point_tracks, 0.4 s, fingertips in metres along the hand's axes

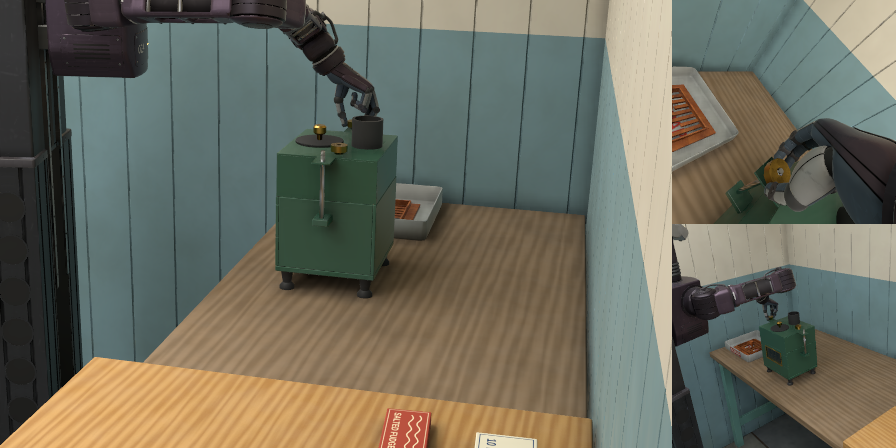R 37 -198 2001, -2 95 30, 100 0 8, 23, tips 12 21 104, 20 56 105, 5 56 105, -9 36 47, -18 35 43. Base. Camera 683, 3 -95 -30
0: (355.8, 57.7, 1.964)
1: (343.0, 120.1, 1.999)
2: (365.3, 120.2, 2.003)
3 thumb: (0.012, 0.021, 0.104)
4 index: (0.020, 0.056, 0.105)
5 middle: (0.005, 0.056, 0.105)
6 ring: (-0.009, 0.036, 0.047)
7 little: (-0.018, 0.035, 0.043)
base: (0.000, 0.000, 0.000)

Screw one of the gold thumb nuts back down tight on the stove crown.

0: (355.8, 57.7, 1.965)
1: (339.9, 120.8, 1.993)
2: (368.0, 119.5, 2.010)
3 thumb: (0.013, 0.013, 0.104)
4 index: (0.020, 0.065, 0.106)
5 middle: (0.004, 0.065, 0.105)
6 ring: (-0.009, 0.035, 0.049)
7 little: (-0.018, 0.034, 0.044)
